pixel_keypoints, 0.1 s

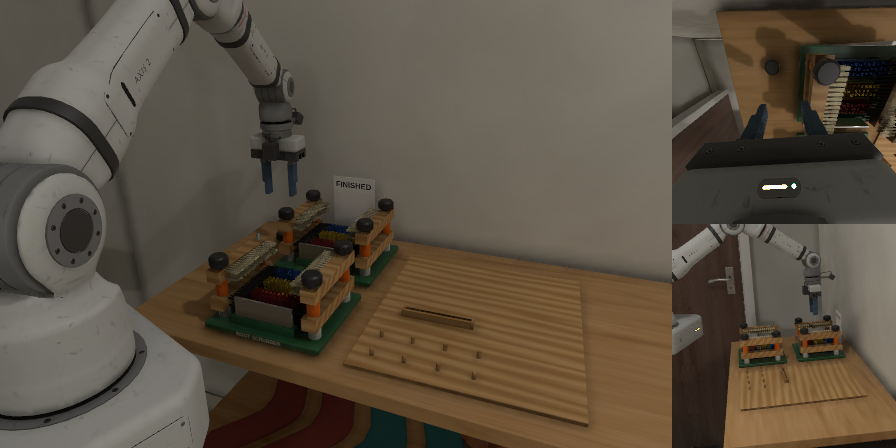R -124 -78 1115, 2 92 38, 94 12 -33, 48. Camera 491, -2 -93 -38

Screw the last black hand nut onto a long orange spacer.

R441382528430458519459458534
